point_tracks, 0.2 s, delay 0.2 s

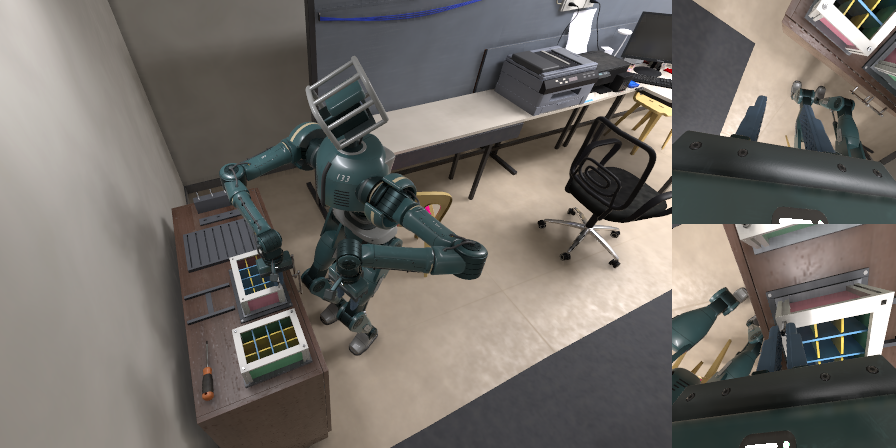R -202 200 1250, 1 71 71, -93 28 -26, 8. L 33 218 1033, 0 69 72, -67 -54 52, 44. Base. Camera 1975, -1 -69 -72
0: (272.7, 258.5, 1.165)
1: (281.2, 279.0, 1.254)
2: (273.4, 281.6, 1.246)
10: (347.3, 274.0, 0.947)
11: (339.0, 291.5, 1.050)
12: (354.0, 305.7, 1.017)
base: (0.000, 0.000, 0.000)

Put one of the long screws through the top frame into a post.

0: (273.2, 262.3, 1.180)
1: (280.6, 282.7, 1.267)
2: (275.0, 284.5, 1.262)
10: (347.3, 274.1, 0.947)
11: (339.0, 291.5, 1.050)
12: (354.1, 305.8, 1.017)
